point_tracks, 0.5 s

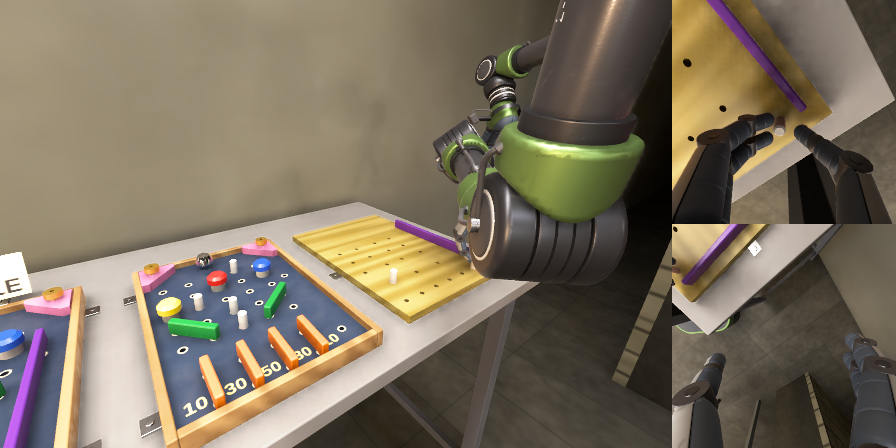R 421 -161 835, 0 93 36, -5 -36 93, 126, tips 0 -75 146, 12 74 147, -12 74 147. L 305 63 671, 0 93 37, 99 6 -16, 22, tips 0 20 146, 12 -19 147, -12 -19 147. Base. Camera 336, 0 -93 -36
0: (501.7, 114.8, 0.792)
1: (508.7, 167.8, 0.767)
2: (479.8, 158.0, 0.903)
3: (0.000, -0.075, 0.146)
4: (0.012, 0.074, 0.147)
5: (-0.012, 0.074, 0.147)
10: (487.5, 198.8, 0.627)
11: (487.8, 253.2, 0.668)
12: (467.2, 251.7, 0.675)
13: (0.000, 0.020, 0.146)
14: (0.012, -0.019, 0.147)
15: (-0.012, -0.019, 0.147)
base: (0.000, 0.000, 0.000)

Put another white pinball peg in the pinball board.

0: (501.7, 114.9, 0.792)
1: (508.7, 167.8, 0.767)
2: (479.9, 158.0, 0.903)
10: (485.9, 205.5, 0.632)
11: (486.3, 259.3, 0.672)
12: (466.0, 257.7, 0.679)
13: (0.000, 0.019, 0.145)
14: (0.012, -0.019, 0.146)
